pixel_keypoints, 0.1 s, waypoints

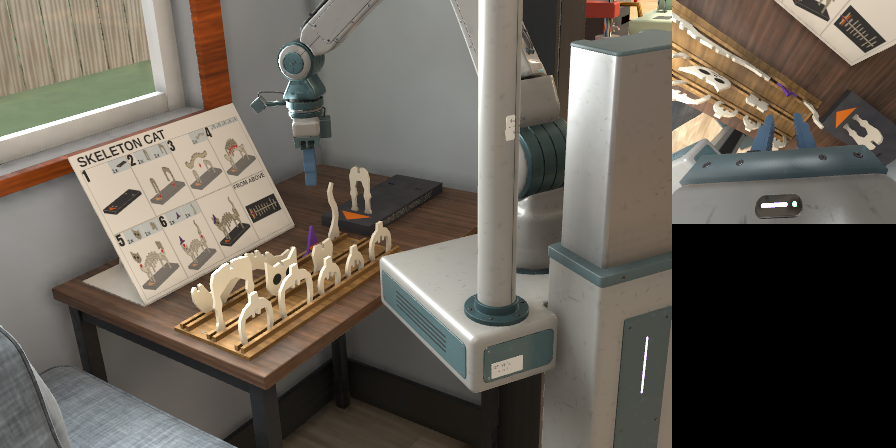R -48 -92 1494, 7 92 38, -1 -38 92, 28. Base. Camera 1430, -7 -92 -39

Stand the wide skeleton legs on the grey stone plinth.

R440358440450460442444448442 B501500500
